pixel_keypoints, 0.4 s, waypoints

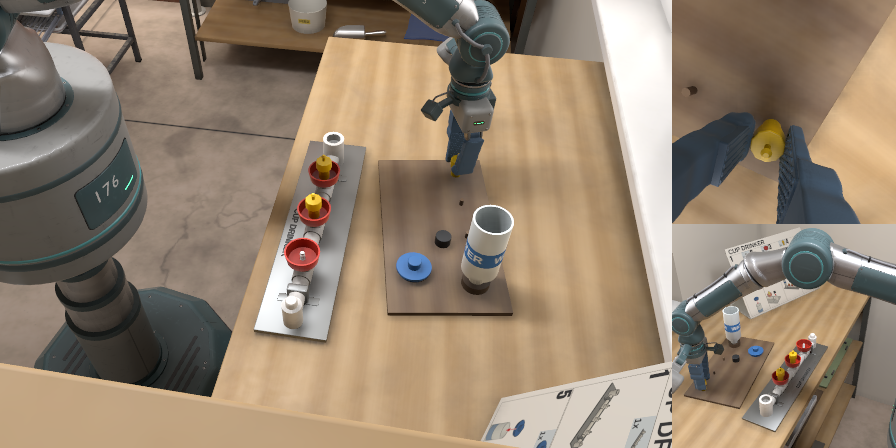R 217 -121 1113, 0 67 74, -19 -73 66, 25. Base. Camera 795, 0 -66 -75

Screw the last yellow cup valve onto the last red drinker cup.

R629314496620401504617390489 B500500500
